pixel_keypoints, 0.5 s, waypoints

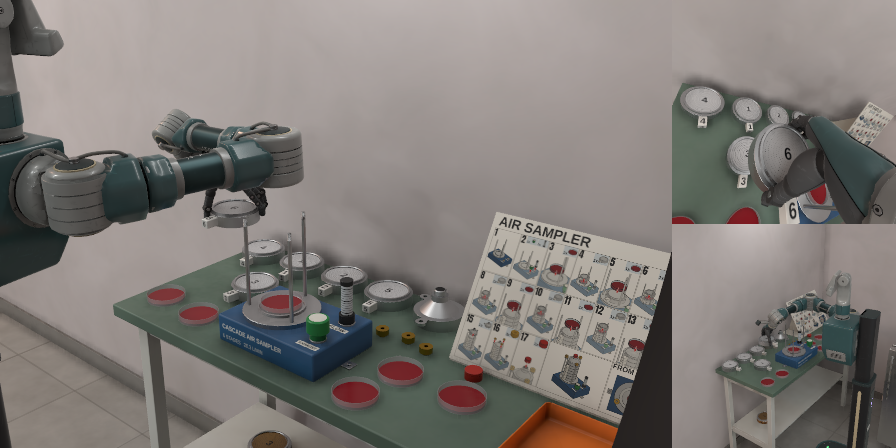R -230 -25 1674, 2 93 36, 95 -13 30, 96, tips 15 -4 125, 21 115 118, 4 114 120, -12 111 120, -28 107 100. Base. Camera 772, -1 -94 -35

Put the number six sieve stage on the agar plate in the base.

R410373433387463434438452435t500526502i499485505m501490502r500497501l500501500 B500500500
